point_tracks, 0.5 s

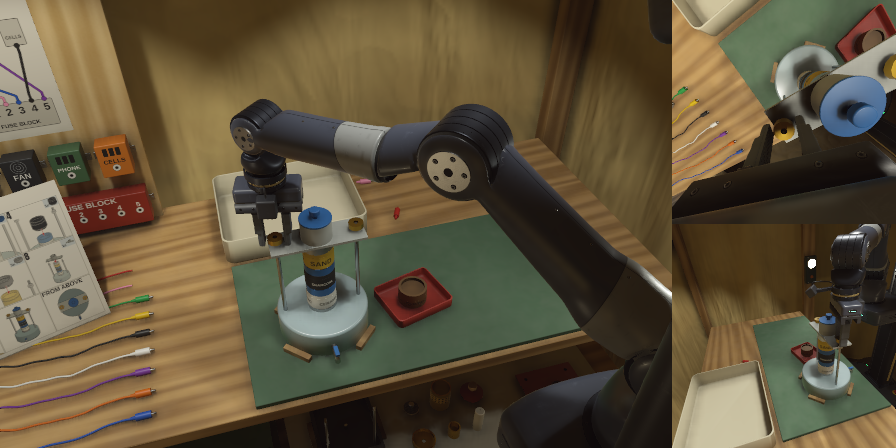R -108 24 1078, 5 77 64, 100 -3 -3, 34. Base. Camera 1761, -5 -77 -64
0: (266.0, 181.2, 1.002)
1: (258.7, 237.0, 1.079)
2: (289.2, 236.0, 1.078)
base: (0.000, 0.000, 0.000)

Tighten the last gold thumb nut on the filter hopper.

0: (265.5, 181.4, 1.002)
1: (265.8, 246.1, 1.060)
2: (281.7, 227.7, 1.097)
